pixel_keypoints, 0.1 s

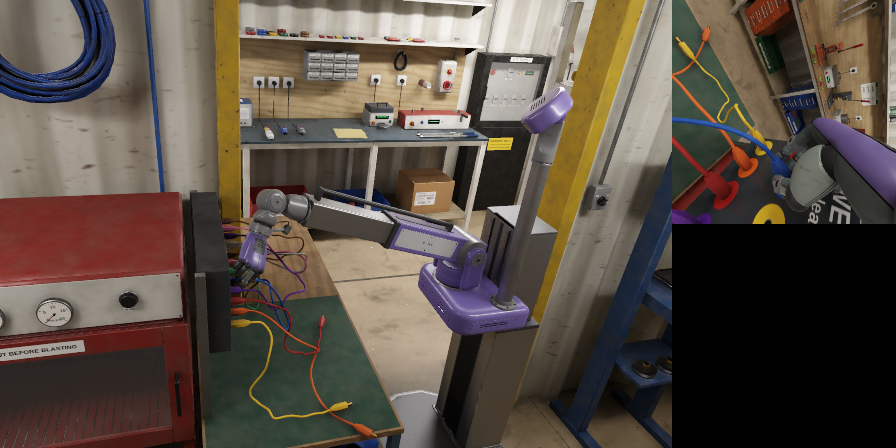R -258 154 1361, -61 69 39, 25 63 -74, 14, tips 12 33 121, 23 62 123, 0 62 123, -8 29 64, -17 31 56. Base. Camera 1157, 8 -89 -45

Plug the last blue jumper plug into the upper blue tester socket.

R429538500404574502406590498t502499500i499501500m504501500r500500499l499500500
